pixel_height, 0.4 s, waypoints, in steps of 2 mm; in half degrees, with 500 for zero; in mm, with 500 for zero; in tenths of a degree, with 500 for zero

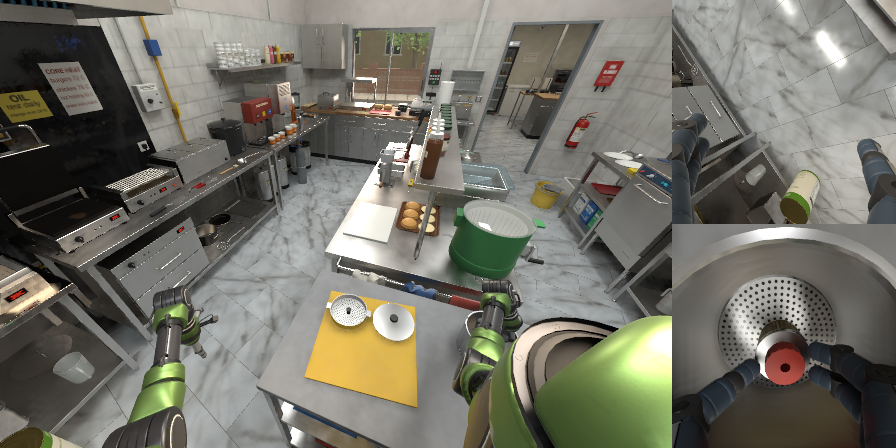R 561 862 477, -9 100 4, -89 -10 44, 41, tips 0 -30 145, 12 29 147, -12 29 146. L -474 807 464, -19 88 44, 34 48 -81, 126, tips 0 75 145, 12 -74 147, -12 -74 147. Base. Camera 1816, 0 59 81, 100 0 0

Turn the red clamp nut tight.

R488336477500379499489t500505500i500494500m500495500 L199331505500500500500 B500500500
